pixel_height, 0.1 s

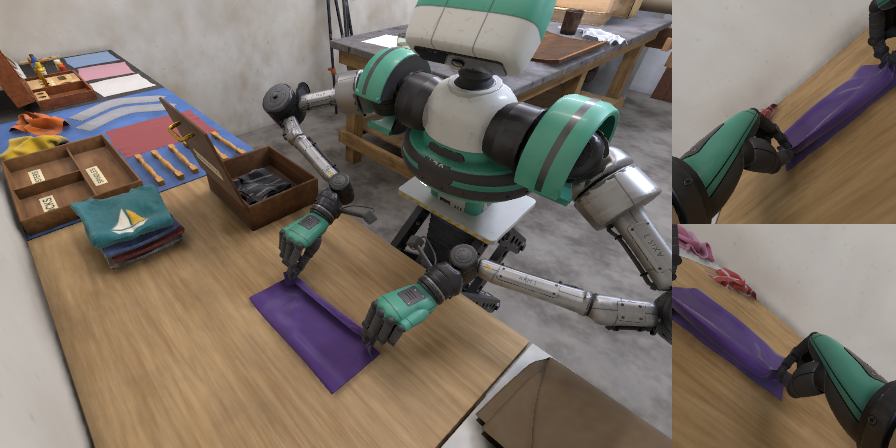R -90 608 577, -30 88 -36, -55 -47 -69, 0, tips 15 47 121, 16 55 124, 7 45 63, -10 43 56, -22 42 51. L 67 610 412, -42 88 -23, 76 48 44, 0, tips 16 -41 124, 19 -53 125, 6 -46 63, -11 -44 56, -22 -42 51. Base. Camera 641, 0 63 78, 100 0 0

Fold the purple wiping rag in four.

R297272029501499499500t507533478i509462474m500500500r500500500l501499501 L373337028501500499500t501480491i501518491m500500500r500500500l501500500 B500500500
